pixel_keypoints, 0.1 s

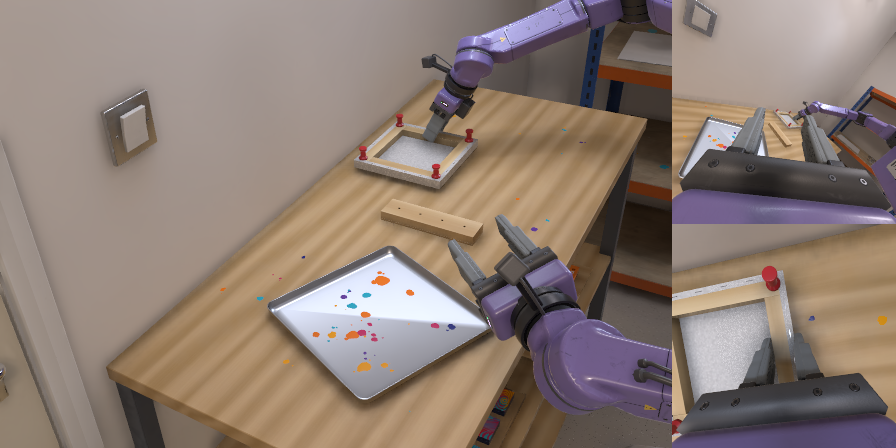R 219 -208 1680, -31 64 71, 52 -51 69, 29. L 170 21 873, -32 -56 77, 88 -47 3, 52. Base. Camera 819, -5 -82 -56

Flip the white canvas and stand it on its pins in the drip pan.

R619272477593339482596334471 L684606545662484532612533544 B500500500
